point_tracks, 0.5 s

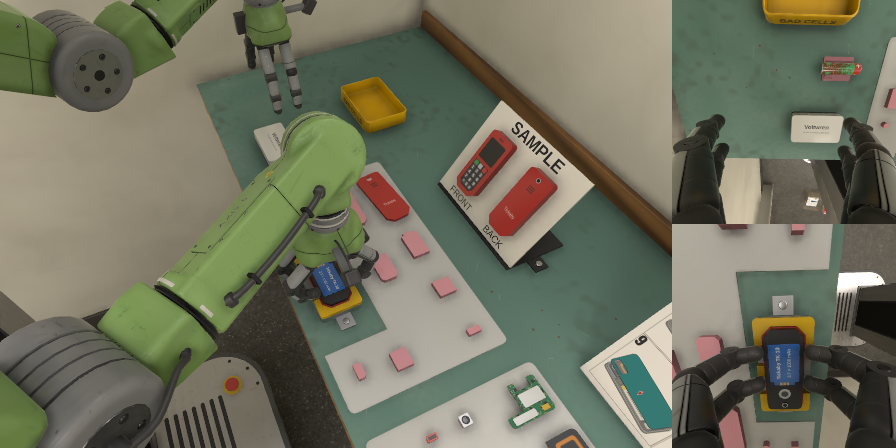R -11 81 678, 1 62 79, -91 33 -24, 40, tips 18 -27 131, 18 28 131, -18 28 131, -18 -28 131. L -114 -262 843, 1 62 79, 41 71 -57, 126, tips 18 74 147, 18 -74 147, -18 -74 147, -18 74 147. Base. Camera 605, -1 -62 -79
0: (324.9, 228.9, 0.584)
1: (345.8, 271.3, 0.685)
2: (308.7, 285.9, 0.671)
3: (0.018, -0.027, 0.131)
4: (0.018, 0.028, 0.131)
5: (-0.018, 0.028, 0.131)
6: (-0.018, -0.028, 0.131)
10: (263.4, 15.8, 0.749)
11: (286.1, 102.3, 0.802)
12: (259.7, 59.1, 0.885)
13: (0.018, 0.074, 0.147)
14: (0.018, -0.074, 0.147)
15: (-0.018, -0.074, 0.147)
16: (-0.018, 0.074, 0.147)
base: (0.000, 0.000, 0.000)

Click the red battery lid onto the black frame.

0: (345.5, 193.3, 0.607)
1: (363.9, 238.4, 0.710)
2: (325.9, 254.0, 0.693)
3: (0.018, -0.030, 0.131)
4: (0.018, 0.031, 0.131)
5: (-0.018, 0.031, 0.131)
6: (-0.018, -0.031, 0.131)
10: (263.4, 15.7, 0.749)
11: (286.1, 102.2, 0.802)
12: (259.7, 59.1, 0.885)
